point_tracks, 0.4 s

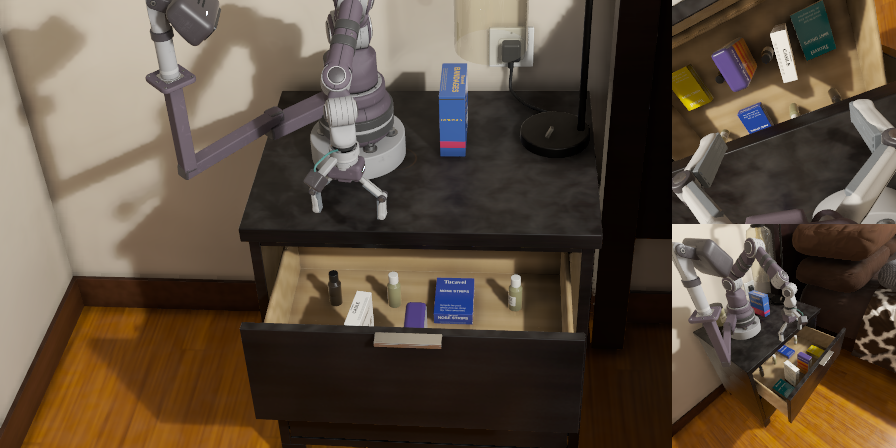R 22 -16 1753, 8 79 61, -96 -11 26, 92. Camera 1397, -8 -79 -61
0: (343.2, 149.2, 1.680)
1: (383.4, 216.5, 1.739)
2: (314.8, 209.0, 1.768)

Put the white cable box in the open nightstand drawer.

done
